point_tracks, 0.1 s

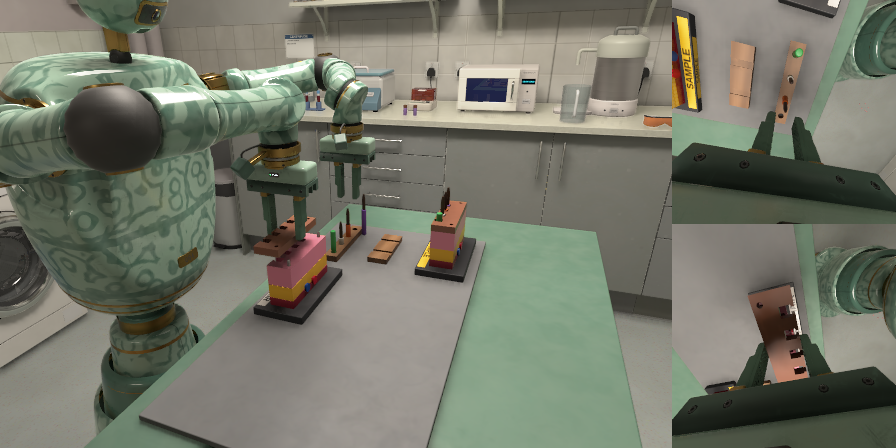R -86 10 809, 3 92 39, -92 -12 37, 45. L 27 -70 1031, 3 92 39, -92 -13 37, 24. Base. Camera 468, -3 -92 -39
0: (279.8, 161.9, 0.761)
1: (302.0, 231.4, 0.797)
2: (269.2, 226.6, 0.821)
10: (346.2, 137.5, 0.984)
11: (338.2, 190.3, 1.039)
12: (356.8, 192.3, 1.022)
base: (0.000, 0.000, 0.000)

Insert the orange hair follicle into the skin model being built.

0: (282.7, 161.6, 0.764)
1: (303.3, 230.6, 0.801)
2: (273.4, 226.3, 0.823)
10: (345.8, 140.1, 0.986)
11: (337.9, 192.6, 1.041)
12: (356.5, 194.6, 1.025)
